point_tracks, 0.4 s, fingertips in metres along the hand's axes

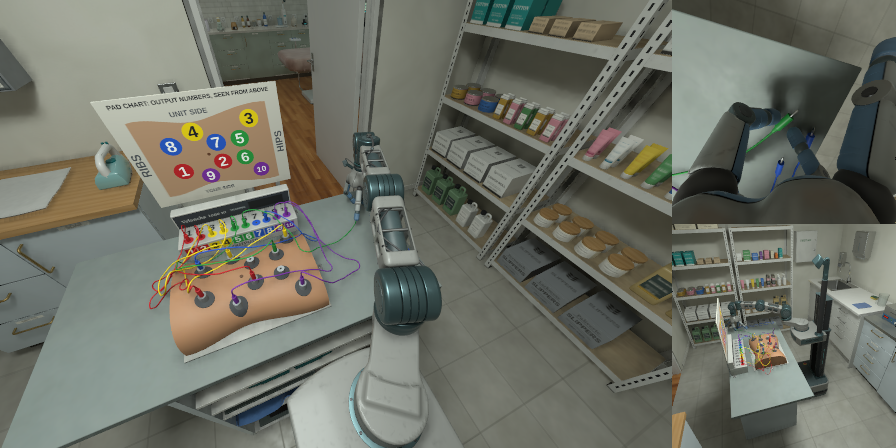R 96 -99 1032, 0 70 71, 99 10 -9, 19, tips 0 -19 157, 124 0 138, 0 19 158, -125 0 138. Base. Camera 1567, 0 -70 -71
0: (359.7, 175.7, 0.946)
1: (353.0, 199.1, 1.033)
2: (362.2, 199.9, 1.030)
3 thumb: (0.000, -0.019, 0.157)
4 index: (0.124, 0.000, 0.138)
5 middle: (0.000, 0.019, 0.158)
6 ring: (-0.125, 0.000, 0.138)
base: (0.000, 0.000, 0.000)

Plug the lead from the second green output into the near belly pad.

0: (359.6, 177.4, 0.951)
1: (353.2, 200.6, 1.038)
2: (361.8, 201.3, 1.035)
3 thumb: (0.000, -0.016, 0.157)
5 middle: (0.000, 0.017, 0.157)
